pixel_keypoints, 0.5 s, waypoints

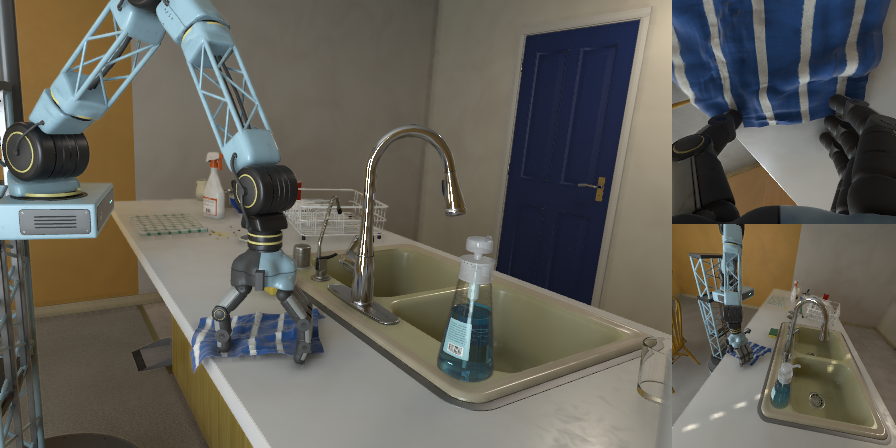R -130 213 871, -4 98 20, 100 4 1, 114, tips 0 -70 176, 30 67 178, 0 67 178, -30 67 178. Camera 1332, 5 -98 -21

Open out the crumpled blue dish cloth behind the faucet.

R424579516388679488457665543t500500499i500500500m500499500r500500500
